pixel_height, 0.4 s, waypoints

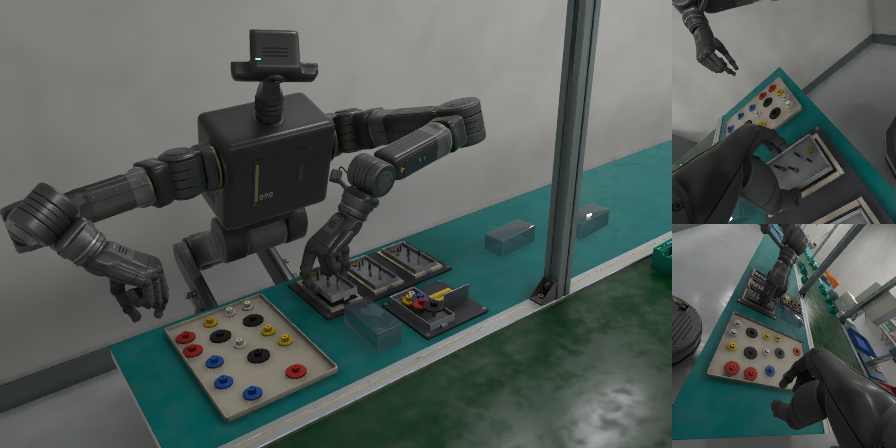R -341 538 846, 0 100 -1, 98 0 19, 9, tips 15 30 124, 15 64 126, 6 44 74, -10 40 66, -22 39 59. L -57 624 1064, 1 100 0, 84 -1 54, 53, tips 15 -14 125, 24 -81 125, 6 -81 125, -10 -42 56, -22 -42 51. Base. Camera 661, -3 43 90, 100 7 0

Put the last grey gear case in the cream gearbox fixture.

R146311122500500500501t500500500i500500500m500500500r500500500l500500500 L327279033500500500485t501478497i499511499m500512498r500500500l501501501 B500500500
